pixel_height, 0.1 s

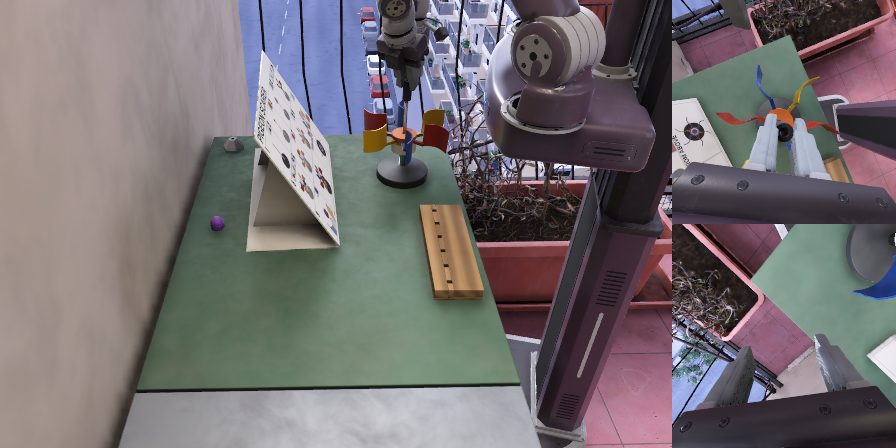R 182 621 1430, 0 100 -1, -57 -1 -82, 70. L 152 538 1217, 21 91 35, 84 1 -54, 19. Base. Camera 781, -1 61 79, 100 1 0

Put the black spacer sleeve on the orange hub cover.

R409076161500500500500 L407090219500500500495 B500500500
